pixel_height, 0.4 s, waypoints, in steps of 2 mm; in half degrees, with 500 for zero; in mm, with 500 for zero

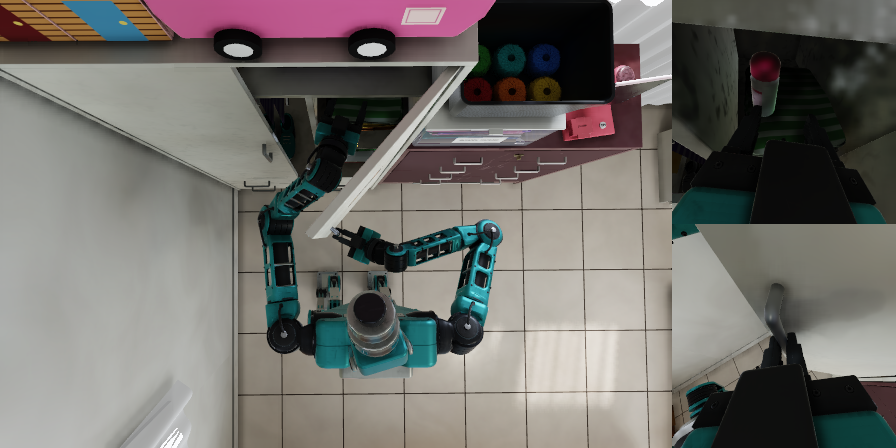R 15 1231 5, -72 61 31, 40 0 92, 12. L 34 960 313, 27 40 88, 96 0 -29, 62. Camera 2290, 0 100 3, 100 0 0

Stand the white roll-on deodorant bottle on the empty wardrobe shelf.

R338234530500499500489 L341084662493464501500
